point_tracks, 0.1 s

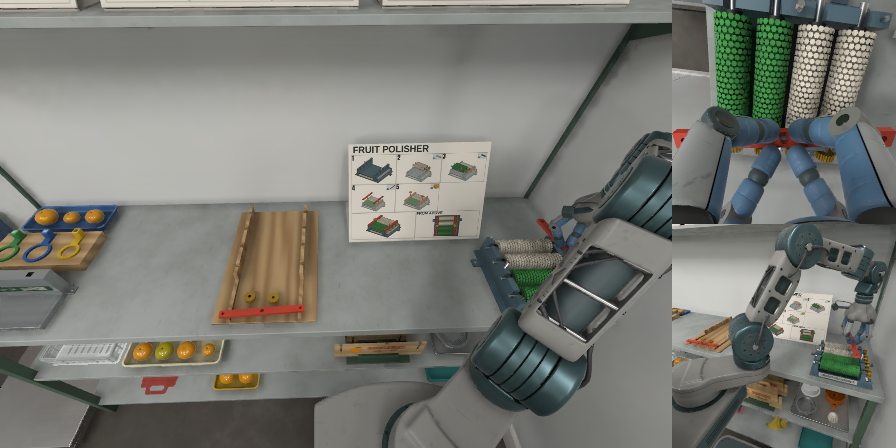R 585 56 722, -1 68 73, 59 -59 55, 17, tips 0 -19 155, 19 0 155, 0 17 155, -18 0 155. Base. Camera 719, 0 -68 -73
0: (602.2, 211.0, 0.634)
1: (568.5, 250.2, 0.712)
2: (570.6, 240.8, 0.732)
3: (0.000, -0.019, 0.155)
4: (0.019, 0.000, 0.155)
5: (0.000, 0.017, 0.155)
6: (-0.018, 0.000, 0.155)
base: (0.000, 0.000, 0.000)

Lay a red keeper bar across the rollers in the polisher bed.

0: (622.5, 211.4, 0.638)
1: (586.7, 247.9, 0.721)
2: (588.8, 242.5, 0.732)
3: (0.000, 0.001, 0.143)
4: (-0.012, 0.000, 0.134)
5: (0.000, -0.014, 0.134)
6: (0.013, 0.000, 0.134)
